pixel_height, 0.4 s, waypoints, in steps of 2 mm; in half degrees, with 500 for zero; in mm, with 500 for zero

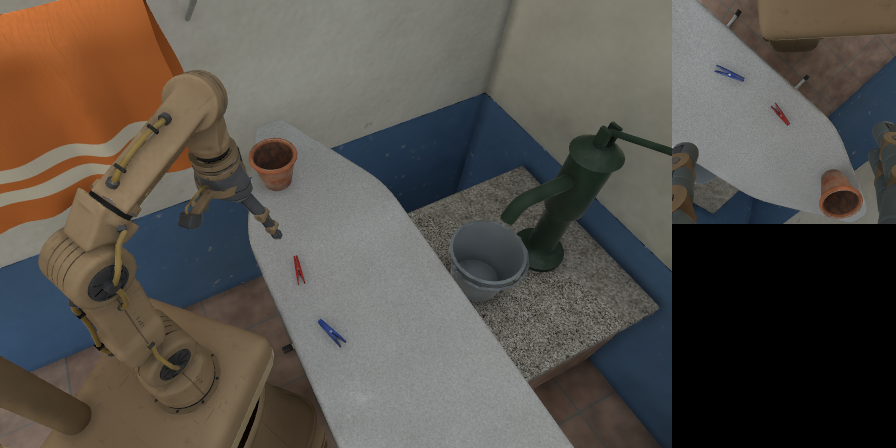R -163 560 405, 0 100 0, -94 0 33, 106, tips 0 -63 122, 10 62 123, -10 62 123. Camera 1791, -2 82 58, 100 3 0

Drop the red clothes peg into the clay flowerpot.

R237222613
